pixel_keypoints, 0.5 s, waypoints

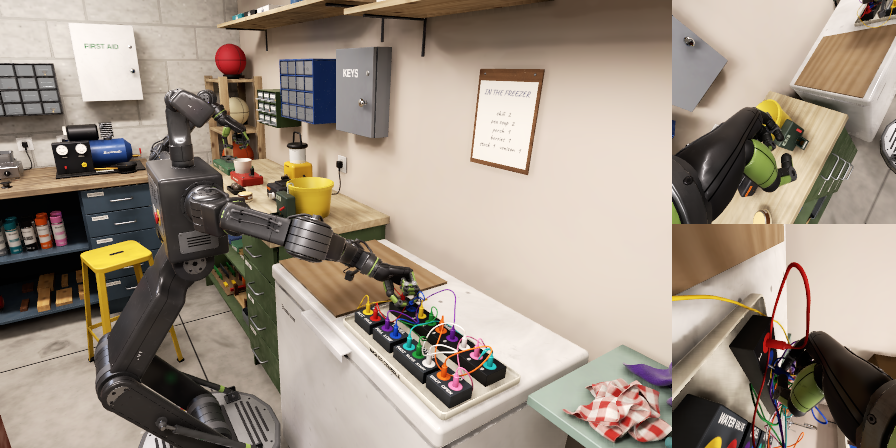R 209 224 1186, 42 80 -42, 86 -22 45, 1, tips 17 34 107, 18 56 109, 6 44 65, -10 42 58, -21 41 52. L -395 -294 1715, -1 93 36, -100 -1 0, 11, tips 18 -28 106, 17 -66 108, 6 -43 74, -10 -40 66, -21 -39 59. Base. Camera 686, 0 -94 -34

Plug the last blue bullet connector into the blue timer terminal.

R555563499573619500577617497t500503498i501495497m500500500r499500499l500500500 L398343500395388500406389500t500500500i500499500m499500501r500500500l499500500 B500500501
